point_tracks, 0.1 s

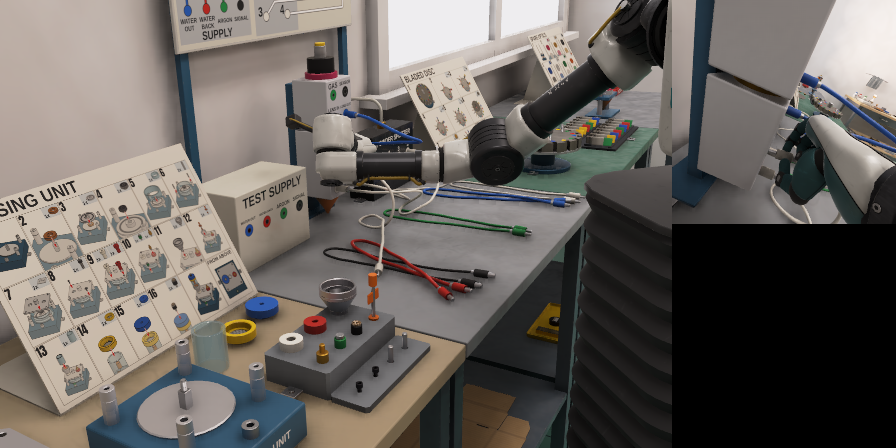R 26 -113 1571, -3 67 74, 50 -63 59, 1, tips 15 36 105, 18 58 108, 7 45 62, -10 43 56, -22 41 51. Base. Camera 548, -4 -94 -34
0: (349.1, 130.1, 1.482)
1: (344.3, 174.5, 1.565)
2: (348.9, 168.9, 1.578)
3: (0.015, 0.036, 0.105)
4: (0.018, 0.058, 0.108)
5: (0.007, 0.045, 0.062)
6: (-0.010, 0.043, 0.056)
7: (-0.022, 0.041, 0.051)
base: (0.000, 0.000, 0.000)

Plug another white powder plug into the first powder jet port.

0: (349.6, 131.5, 1.483)
1: (344.8, 175.8, 1.566)
2: (349.2, 170.4, 1.578)
3: (0.021, 0.056, 0.092)
4: (0.023, 0.036, 0.092)
6: (-0.011, 0.042, 0.056)
7: (-0.021, 0.041, 0.051)
